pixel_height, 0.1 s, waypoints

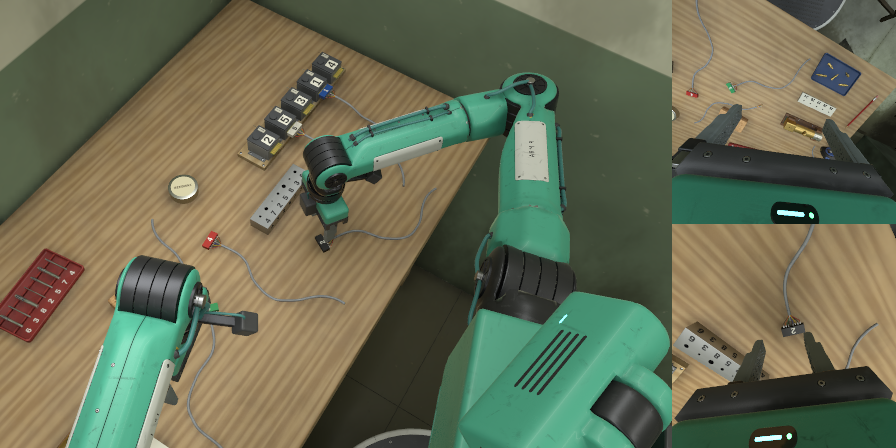R 41 1121 651, 0 100 0, 43 0 -90, 52. L -152 869 290, 0 100 0, -26 0 -96, 110. Base. Camera 1184, 5 86 50, 100 -6 0

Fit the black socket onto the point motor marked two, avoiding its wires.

R323230047500499500500 L185354315500500500500 B500500501
